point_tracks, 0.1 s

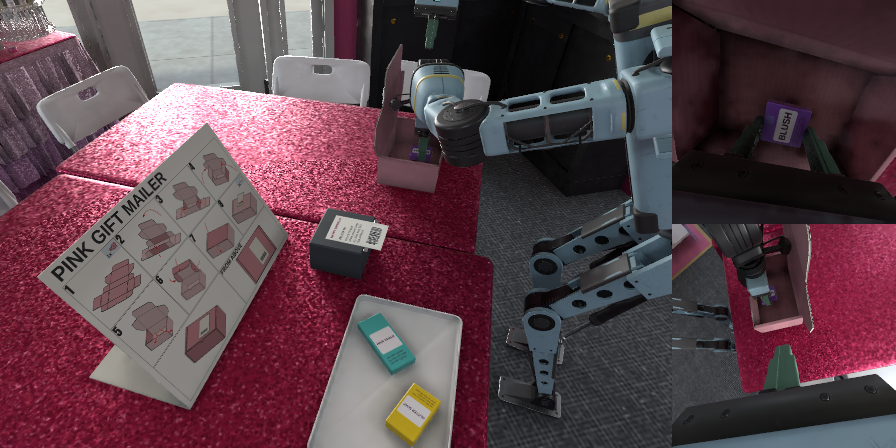R 259 -498 1199, -15 97 21, -95 -20 23, 0. L 236 -200 1172, 3 76 65, 29 -63 72, 55. Base. Camera 669, -1 -75 -66
0: (437.0, -3.5, 1.174)
1: (432.1, 43.6, 1.197)
2: (424.8, 42.8, 1.202)
10: (427.4, 107.6, 1.093)
11: (424.3, 142.1, 1.199)
12: (420.4, 156.2, 1.145)
base: (0.000, 0.000, 0.000)

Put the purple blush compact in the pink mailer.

0: (437.1, -3.6, 1.174)
1: (432.2, 43.5, 1.197)
2: (424.9, 42.7, 1.201)
10: (426.3, 118.1, 1.112)
11: (422.9, 151.9, 1.215)
12: (419.3, 164.5, 1.167)
